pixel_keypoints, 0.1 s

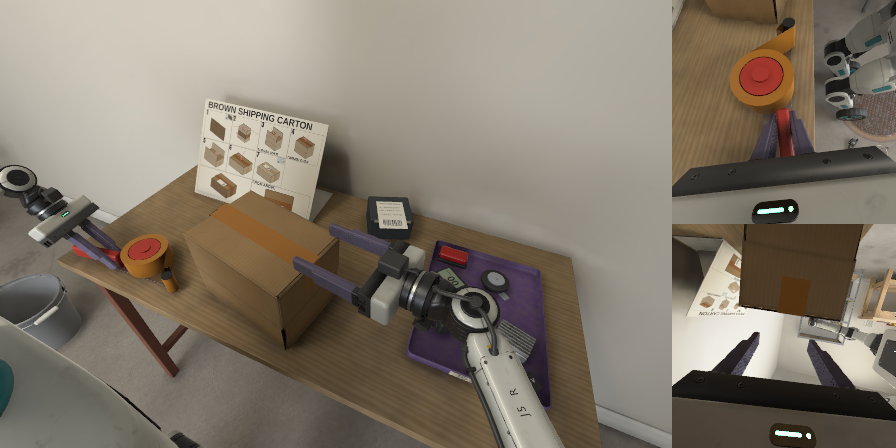R -29 40 545, -82 -32 48, -57 54 -62, 90. L -559 92 802, 53 71 46, -23 65 -73, 22. Base. Camera 642, 3 -74 -67

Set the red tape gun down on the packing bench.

R543574500 L239503500271568485293537514 B500500500
